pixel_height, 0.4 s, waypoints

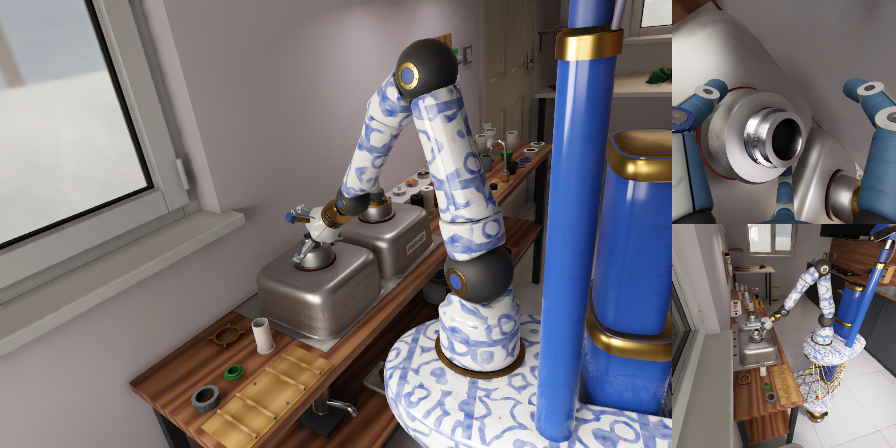R -147 509 1024, -53 61 59, 46 -37 81, 124, tips 0 -68 148, 61 35 146, -61 37 147. Base. Camera 688, -6 42 91, 99 14 0

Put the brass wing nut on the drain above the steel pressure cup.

R306237185500499500502t500496499i500500500m500498500 B500500500
